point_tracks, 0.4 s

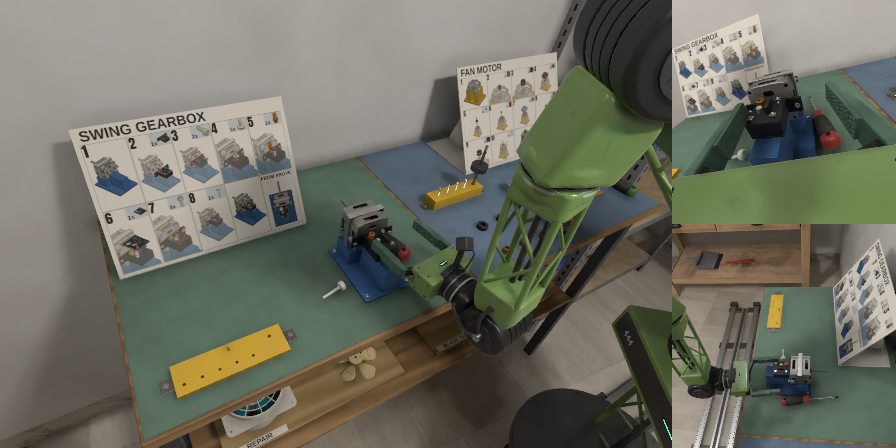R 128 25 829, -59 -58 56, 80 -35 49, 104. Base. Camera 680, 8 -74 -67
0: (441.8, 273.6, 0.761)
1: (375.0, 246.8, 0.798)
2: (419.3, 224.7, 0.859)
base: (0.000, 0.000, 0.000)

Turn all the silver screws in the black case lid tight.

0: (439.4, 269.4, 0.770)
1: (374.2, 241.8, 0.810)
2: (419.6, 221.0, 0.868)
base: (0.000, 0.000, -0.001)
